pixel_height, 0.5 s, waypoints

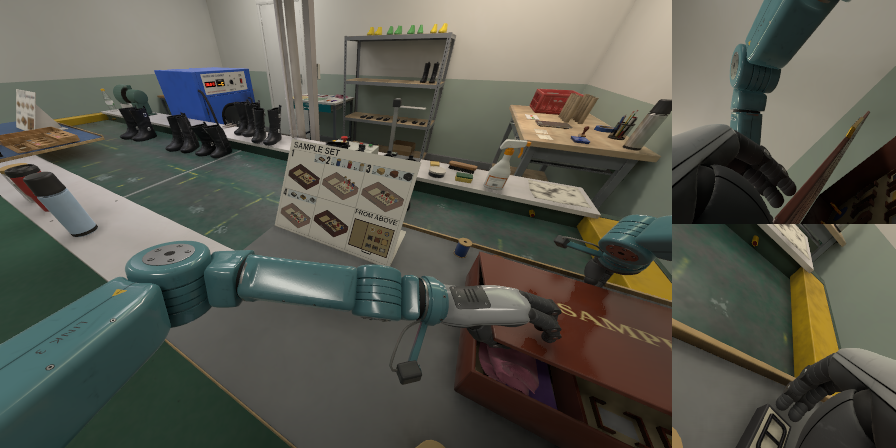R 619 461 343, 4 99 -13, 85 3 53, 60, tips 15 9 125, 21 84 125, 4 84 125. L 269 324 158, 73 68 -6, -68 73 6, 36, tips 15 -22 124, 21 -73 125, 4 -73 125. Base. Head 0 37. Camera 490, 0 60 80, 100 0 0

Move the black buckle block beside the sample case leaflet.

R584290021501500500496t500503500i500498500m500498500 L523336167500500500499t500498500i500500500m499500500 B500500500 E500500
